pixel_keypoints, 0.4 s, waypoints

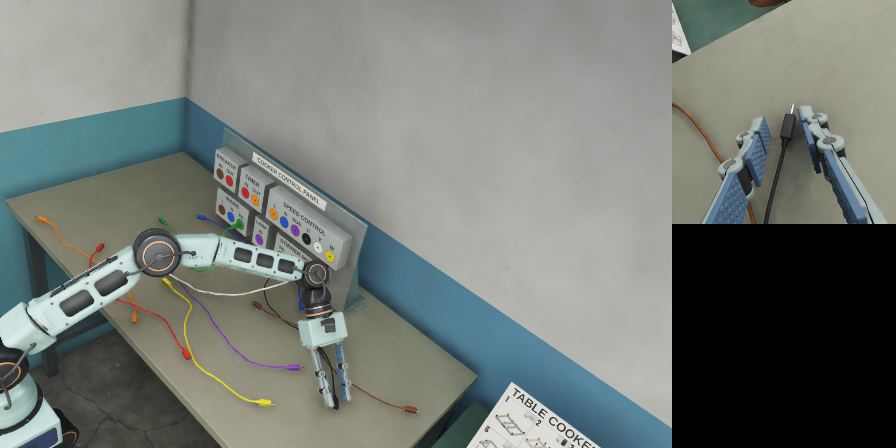R 1 392 1290, 21 98 -6, -84 15 -52, 33. Base. Camera 1072, 20 -80 -57

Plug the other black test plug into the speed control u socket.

R489675500503749494496754506 B500500500
